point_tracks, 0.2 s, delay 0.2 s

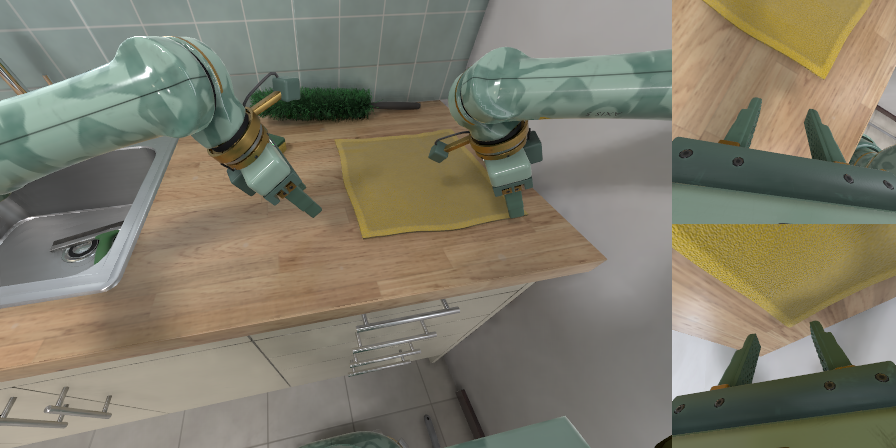R 307 -50 442, 56 55 62, 14 -80 58, 59. L -50 -43 400, 46 41 79, 47 64 -61, 51. Camera 1264, 0 -65 -76
0: (498.9, 144.0, 0.367)
1: (515.6, 212.2, 0.419)
2: (504.1, 178.8, 0.464)
10: (248.2, 147.6, 0.305)
11: (312.9, 210.0, 0.378)
12: (295.3, 183.9, 0.421)

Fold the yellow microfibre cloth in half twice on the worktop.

0: (503.7, 154.7, 0.369)
1: (530.1, 210.3, 0.423)
2: (507.4, 182.7, 0.467)
10: (313.6, 161.5, 0.321)
11: (363.8, 225.0, 0.384)
12: (352.0, 193.9, 0.429)
